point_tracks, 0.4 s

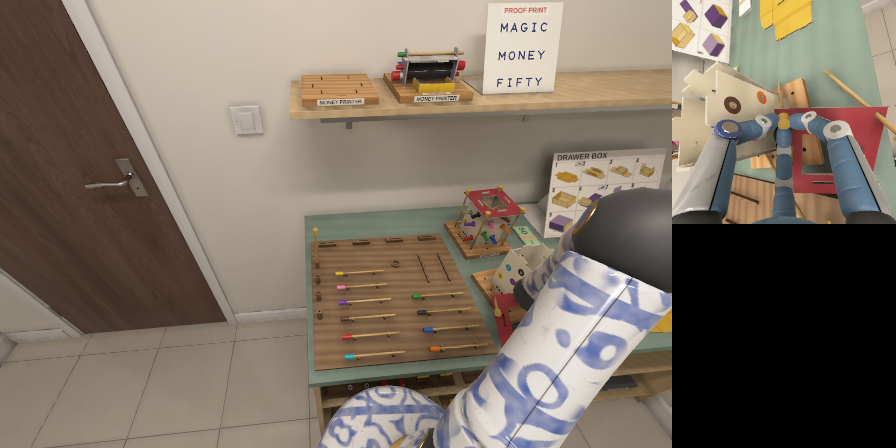R 531 185 745, 59 20 78, -37 93 4, 8, tips 0 -15 146, 12 8 146, -7 4 146. Base. Head -2 43. Camera 1563, 0 -73 -68
0: (538.1, 294.2, 0.652)
1: (542.4, 289.6, 0.744)
2: (538.0, 299.7, 0.745)
3: (0.000, -0.015, 0.146)
4: (0.012, 0.008, 0.146)
5: (-0.007, 0.004, 0.146)
base: (0.000, 0.000, 0.000)
head: (-0.029, 0.753)

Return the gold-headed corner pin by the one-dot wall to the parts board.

0: (533.4, 292.0, 0.641)
1: (540.2, 290.9, 0.730)
2: (537.1, 298.2, 0.731)
3: (0.000, -0.006, 0.142)
4: (0.001, -0.001, 0.140)
5: (0.003, -0.002, 0.139)
head: (-0.030, 0.753)
